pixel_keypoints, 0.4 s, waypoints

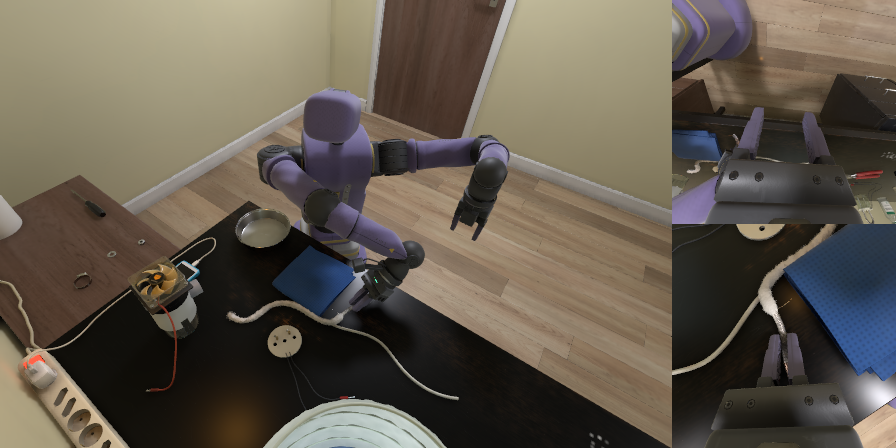R 48 191 850, -67 69 28, -41 -66 63, 8. L 317 15 872, -4 69 72, 81 44 -39, 45. Camera 758, 3 -70 -72

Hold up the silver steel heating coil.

R554569499524629492514605507 L643453501639517500615499500
